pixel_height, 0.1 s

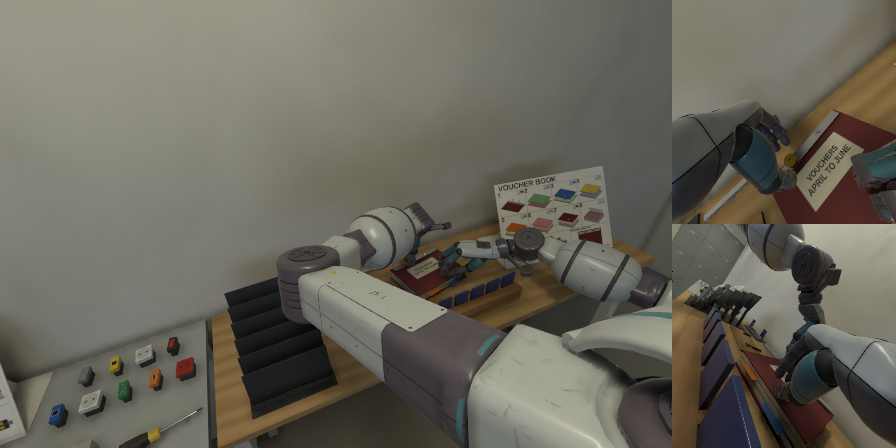R 300 755 799, -57 81 13, -79 -58 18, 6, tips 21 45 153, 33 71 155, 9 72 154. L 178 738 875, 0 100 -1, 15 -1 -99, 44, tips 21 -25 153, 34 -90 154, 9 -90 154. Base. Camera 822, -6 55 83, 99 10 0

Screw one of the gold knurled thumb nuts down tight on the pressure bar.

R447272059500500500512t499488502i501500501m500500500 L407254083501457502501t500501500i500500500m500500500 B500500500
